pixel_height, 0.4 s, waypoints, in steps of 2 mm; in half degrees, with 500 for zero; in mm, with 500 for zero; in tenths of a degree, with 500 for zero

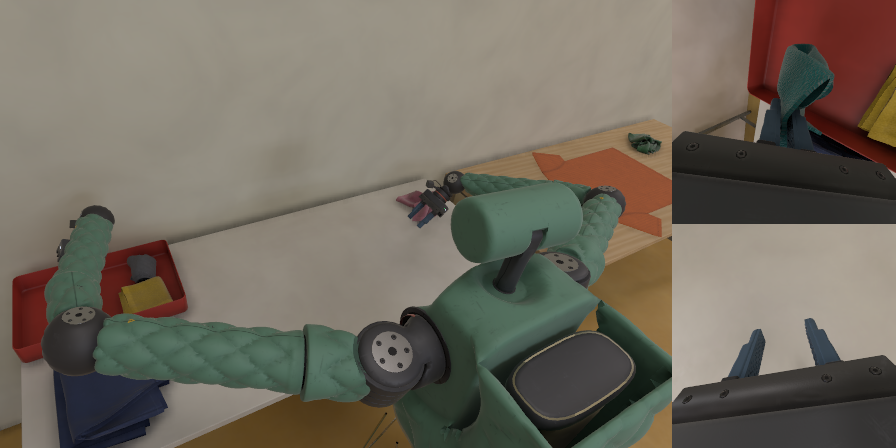R 405 1073 1322, -65 67 -36, -48 0 88, 50. L -671 991 855, -46 85 -25, 74 53 41, 9. Base. Camera 1990, 6 65 76, 100 -9 0

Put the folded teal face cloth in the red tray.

R415219458 L072296462496499507497 B500500500
